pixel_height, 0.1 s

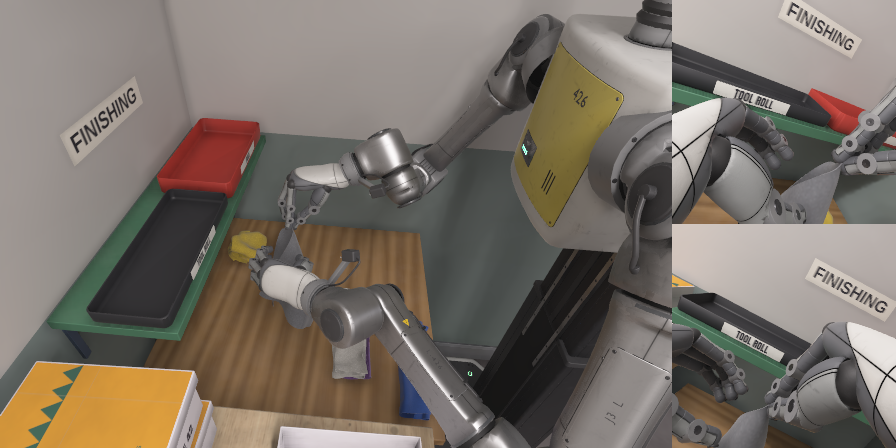R -68 513 582, -39 91 -16, -92 -38 7, 0, tips 17 45 135, 26 54 136, 6 51 135, -11 51 131. L -80 560 529, -8 46 88, 99 14 1, 45, tips 14 -20 134, 25 -82 135, 6 -81 136, -11 -82 132. Base. Camera 885, 3 66 75, 100 -4 0

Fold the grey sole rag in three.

R291220372t502520492i496488495m499497498r500500500 L283255325500500500501t500500500i500500500m500500500
